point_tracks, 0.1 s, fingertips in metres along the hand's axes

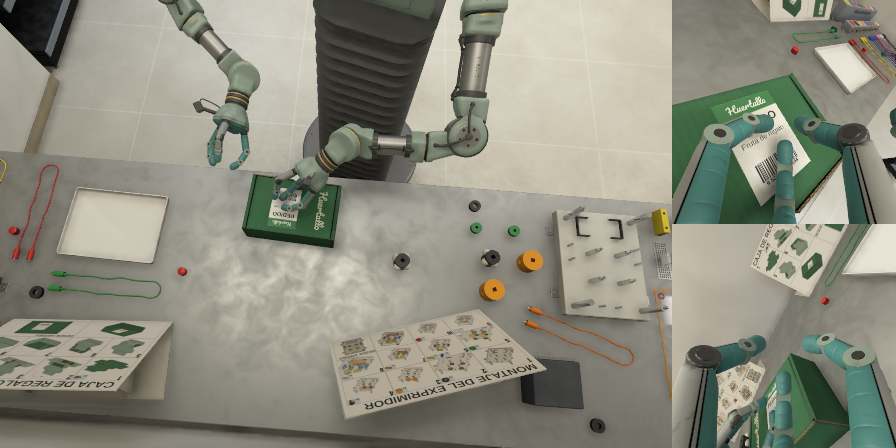R -296 -163 1072, -21 97 -13, 2 14 99, 44, tips 0 -30 146, 26 15 147, -26 15 146. L -144 -66 1106, -74 57 36, -64 -43 -63, 25, tips 0 21 146, 18 -10 146, -17 -9 146. Base. Camera 1149, 2 -30 -95
0: (232.0, 116.6, 1.088)
1: (217.1, 156.2, 1.040)
2: (224.2, 163.4, 1.103)
3 thumb: (0.000, -0.030, 0.146)
4 index: (0.026, 0.015, 0.147)
5 middle: (-0.026, 0.015, 0.146)
10: (313.4, 170.6, 1.063)
11: (274.9, 194.3, 1.092)
12: (287.1, 202.2, 1.120)
13 thumb: (0.000, 0.021, 0.146)
14 index: (0.018, -0.010, 0.146)
15 middle: (-0.017, -0.009, 0.146)
base: (0.000, 0.000, 0.000)

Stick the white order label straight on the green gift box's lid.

0: (231.9, 116.8, 1.088)
1: (217.0, 156.4, 1.040)
2: (224.2, 163.6, 1.104)
10: (314.8, 165.8, 1.034)
11: (273.6, 189.5, 1.058)
12: (289.8, 199.8, 1.096)
13 thumb: (0.000, 0.028, 0.146)
14 index: (0.024, -0.014, 0.146)
15 middle: (-0.026, -0.016, 0.147)
